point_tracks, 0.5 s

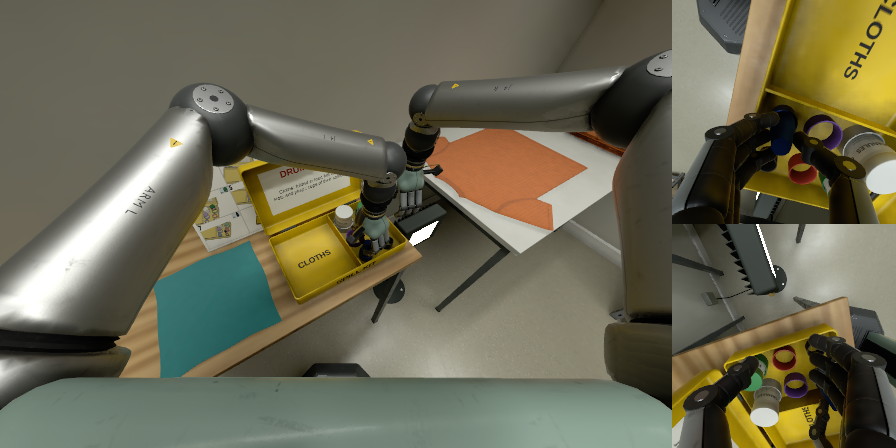R 198 -66 703, -1 61 79, 25 77 -59, 58, tips 0 -39 145, 23 37 147, 0 37 147, -23 36 146. L 94 59 675, 0 61 79, -71 -56 44, 22, tips 0 19 144, 23 -15 145, 0 -21 147, -23 -14 145. Base. Head 0 52. Camera 650, 0 -61 -79
0: (408.2, 171.7, 0.608)
1: (393.1, 193.4, 0.727)
2: (403.5, 211.2, 0.680)
3: (0.000, -0.039, 0.145)
4: (0.023, 0.037, 0.147)
5: (0.000, 0.037, 0.147)
6: (-0.023, 0.036, 0.146)
10: (371.0, 217.2, 0.581)
11: (360.8, 238.4, 0.685)
12: (371.5, 246.7, 0.666)
13: (0.000, 0.019, 0.144)
14: (0.023, -0.015, 0.145)
15: (0.000, -0.021, 0.147)
16: (-0.023, -0.014, 0.145)
base: (0.000, 0.000, 0.000)
head: (0.002, 0.906)

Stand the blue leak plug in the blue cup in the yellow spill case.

0: (408.2, 171.7, 0.608)
1: (393.1, 193.4, 0.726)
2: (403.5, 211.1, 0.680)
3: (0.000, -0.038, 0.145)
4: (0.023, 0.037, 0.146)
5: (0.000, 0.038, 0.147)
6: (-0.023, 0.037, 0.146)
10: (370.5, 220.1, 0.590)
11: (362.3, 241.9, 0.691)
12: (369.2, 247.3, 0.679)
13: (0.000, 0.013, 0.143)
14: (0.023, -0.014, 0.145)
15: (0.000, -0.011, 0.144)
